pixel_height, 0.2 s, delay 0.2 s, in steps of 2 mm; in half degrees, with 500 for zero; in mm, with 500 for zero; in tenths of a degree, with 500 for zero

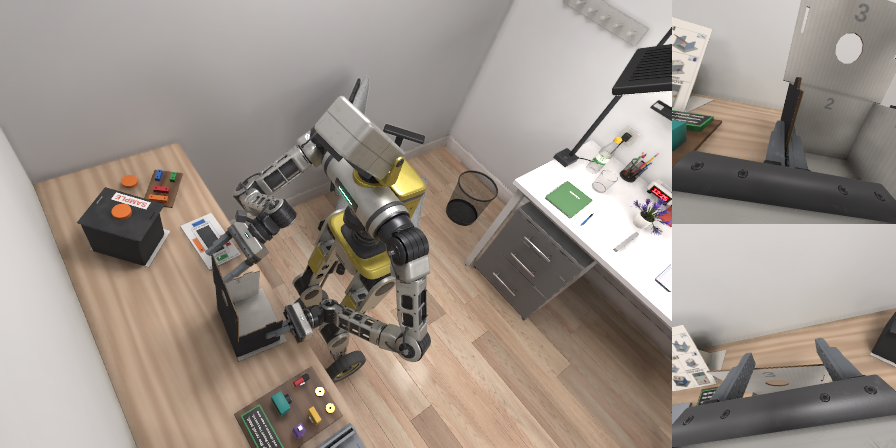R -137 995 609, -70 50 -51, -59 0 81, 84. L 10 1249 542, -88 -7 -46, -47 0 89, 2. Base. Camera 2141, 13 78 61, 99 -17 0

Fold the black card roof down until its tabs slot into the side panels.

R211276556503497497500 L268332445500500500498
